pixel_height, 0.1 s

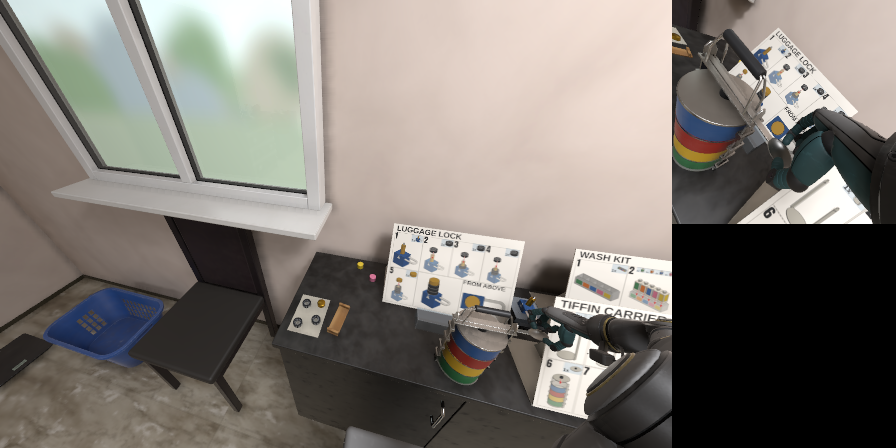R 481 522 286, -14 99 5, -9 -6 99, 10, tips 13 21 91, 14 55 92, 5 33 55. Base. Head 13 35. Camera 734, 0 57 82, 100 0 0

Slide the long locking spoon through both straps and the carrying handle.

R534333211500500500490t501509496i502490495m500500500 B500500500 E500500
